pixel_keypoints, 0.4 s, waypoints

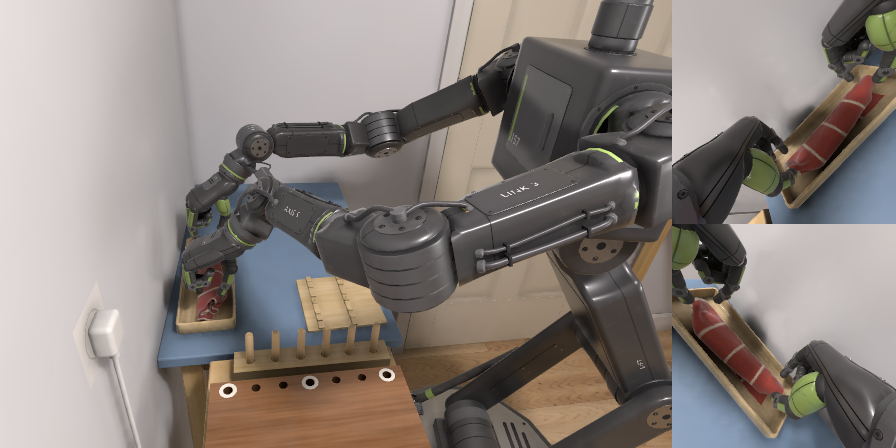R -271 26 931, -11 86 50, -86 17 -48, 13, tips 15 27 124, 15 67 125, 6 44 74, -10 40 66, -21 38 58. L -225 115 780, -12 87 49, 99 11 4, 13, tips 15 -27 124, 15 -67 126, 6 -43 74, -10 -40 66, -21 -39 59. Base. Camera 565, 7 -86 -50

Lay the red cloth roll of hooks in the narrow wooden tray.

R405410495414486497396491494t500500500i500499500m500500500r500500500l500500501 L414472495421562495406561495t500500500i499499500m500500500r500500500l501500500 B500500500
